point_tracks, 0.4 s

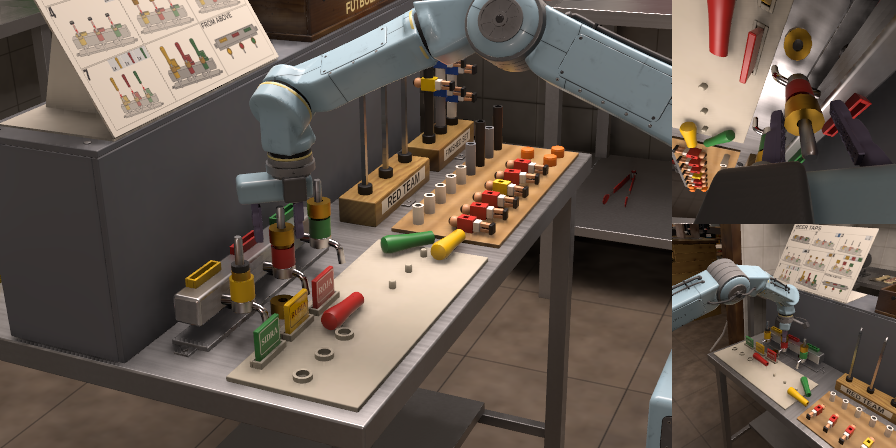R -60 8 1598, 5 92 40, -99 11 -13, 46. Base. Camera 741, -4 -92 -39
0: (288.6, 150.1, 1.550)
1: (316.3, 225.8, 1.603)
2: (271.0, 230.7, 1.594)
base: (0.000, 0.000, 0.000)

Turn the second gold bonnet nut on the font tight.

0: (288.4, 150.7, 1.550)
1: (309.6, 227.2, 1.601)
2: (277.4, 230.6, 1.595)
